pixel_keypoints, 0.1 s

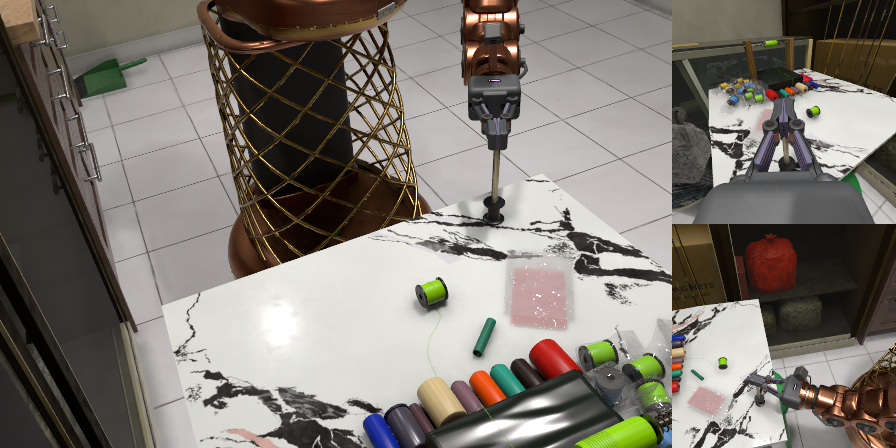R 211 -114 892, -14 62 -78, -98 0 17, 0. Camera 1281, -11 -78 -61

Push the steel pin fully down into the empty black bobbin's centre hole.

R654313506666380508650381508
